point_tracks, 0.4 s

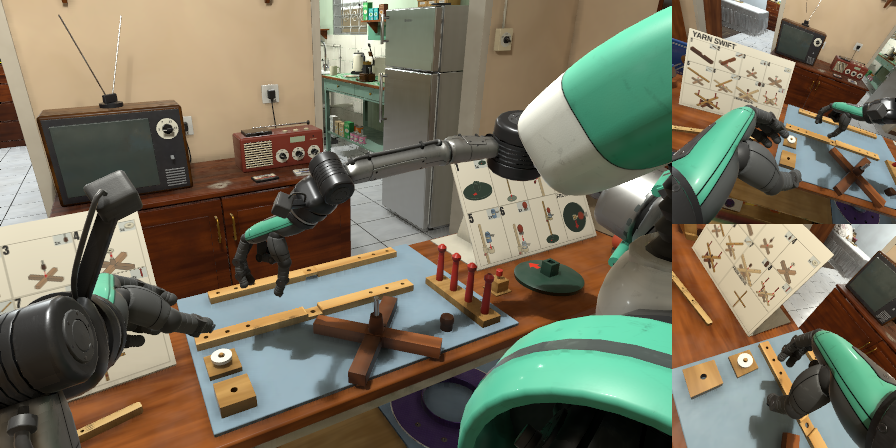R -123 100 757, -8 95 29, -89 -20 41, 48, tips 15 16 125, 24 78 125, 6 78 125, -10 41 66, -21 39 60. L -158 92 464, 48 29 82, 80 23 -55, 48, tips 15 -15 124, 21 -78 125, 4 -78 125, -12 -79 122, -27 -81 109. Base. Camera 552, -2 -92 -40
0: (264.4, 213.8, 0.723)
1: (278.7, 287.9, 0.743)
2: (245.4, 277.6, 0.771)
3: (0.015, 0.016, 0.125)
4: (0.024, 0.078, 0.125)
5: (0.006, 0.078, 0.125)
6: (-0.010, 0.041, 0.066)
7: (-0.021, 0.039, 0.060)
10: (66.8, 293.3, 0.365)
11: (201.9, 324.4, 0.445)
12: (160.9, 302.1, 0.483)
13: (0.015, -0.015, 0.124)
14: (0.021, -0.078, 0.125)
15: (0.004, -0.078, 0.125)
16: (-0.012, -0.079, 0.122)
17: (-0.027, -0.081, 0.109)
base: (0.000, 0.000, 0.000)

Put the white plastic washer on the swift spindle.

0: (213.9, 255.9, 0.719)
1: (239.4, 322.6, 0.756)
2: (205.7, 314.1, 0.779)
3: (0.015, 0.015, 0.125)
4: (0.024, 0.079, 0.125)
6: (-0.010, 0.040, 0.066)
7: (-0.022, 0.039, 0.059)
10: (66.9, 293.1, 0.365)
11: (201.9, 324.0, 0.445)
12: (161.1, 301.8, 0.483)
16: (-0.012, -0.078, 0.122)
